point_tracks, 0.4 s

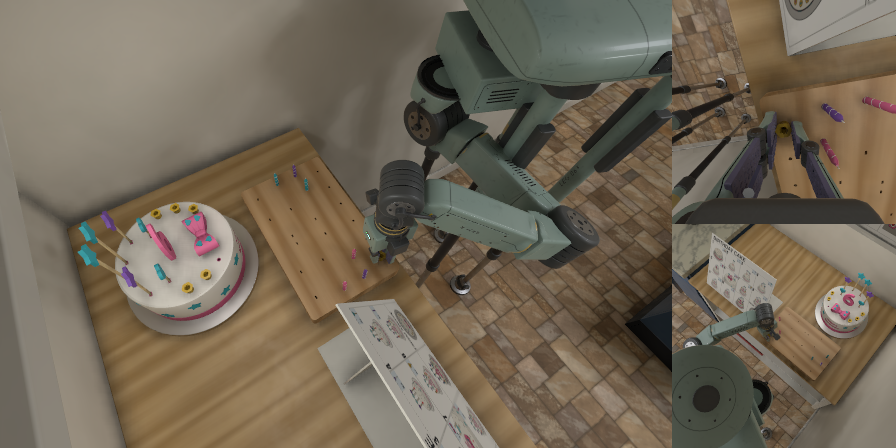R 98 65 731, -1 47 88, -93 32 -18, 17. Base. Camera 1591, 1 -47 -88
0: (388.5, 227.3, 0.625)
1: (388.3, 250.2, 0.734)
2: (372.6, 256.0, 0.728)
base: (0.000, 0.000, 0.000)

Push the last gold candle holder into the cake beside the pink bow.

0: (391.2, 219.1, 0.597)
1: (388.7, 244.7, 0.706)
2: (376.0, 249.4, 0.701)
